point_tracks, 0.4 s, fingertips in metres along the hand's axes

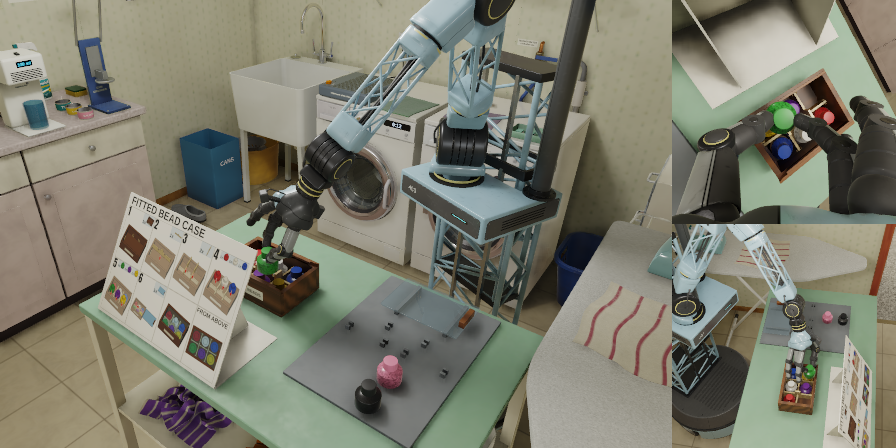R -157 57 1263, -52 73 45, -29 -65 71, 24, tips 0 -25 176, 30 94 176, 0 22 178, -30 94 176. Camera 1670, 1 -86 -51
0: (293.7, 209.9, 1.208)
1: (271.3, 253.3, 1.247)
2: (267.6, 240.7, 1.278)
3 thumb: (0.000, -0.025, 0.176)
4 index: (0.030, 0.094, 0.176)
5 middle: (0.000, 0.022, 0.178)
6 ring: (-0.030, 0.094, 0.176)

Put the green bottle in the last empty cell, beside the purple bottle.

0: (266.7, 198.5, 1.262)
1: (245.2, 238.0, 1.306)
2: (243.5, 230.2, 1.327)
3 thumb: (0.000, -0.017, 0.173)
4 index: (0.030, 0.094, 0.177)
5 middle: (0.000, 0.010, 0.173)
6 ring: (-0.030, 0.095, 0.176)
